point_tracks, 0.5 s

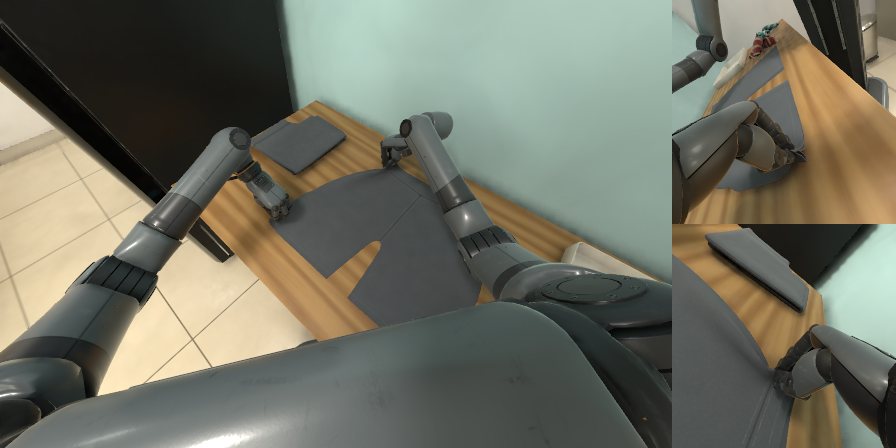R 183 -212 794, 1 54 84, -62 -66 42, 0, tips 16 35 124, 24 51 125, 6 52 126, -13 48 121. L -177 -22 664, 1 54 84, -85 -44 29, 0, tips 16 -37 124, 24 -50 125, 6 -51 125, -13 -48 121. Base. Head -12 58. Camera 1389, 0 -53 -85
0: (393.8, 133.5, 0.693)
1: (388.6, 164.7, 0.790)
2: (384.5, 161.5, 0.799)
3: (0.016, 0.035, 0.124)
4: (0.024, 0.051, 0.125)
5: (0.006, 0.052, 0.126)
6: (-0.013, 0.048, 0.121)
10: (264.1, 188.5, 0.563)
11: (272.6, 214.2, 0.667)
12: (277.9, 217.1, 0.661)
13: (0.016, -0.037, 0.124)
14: (0.024, -0.050, 0.125)
15: (0.006, -0.051, 0.125)
16: (-0.013, -0.048, 0.121)
base: (0.000, 0.000, 0.000)
head: (-0.211, 1.014)

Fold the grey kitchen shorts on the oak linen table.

0: (397.3, 126.7, 0.670)
1: (391.3, 159.4, 0.768)
2: (387.1, 156.3, 0.776)
3: (0.023, 0.077, 0.101)
4: (0.022, 0.025, 0.111)
5: (0.006, 0.037, 0.117)
6: (-0.012, 0.048, 0.120)
10: (261.3, 178.2, 0.521)
11: (270.6, 207.0, 0.625)
12: (276.2, 210.0, 0.620)
13: (0.023, -0.080, 0.101)
14: (0.022, -0.025, 0.112)
15: (0.006, -0.038, 0.118)
16: (-0.012, -0.048, 0.121)
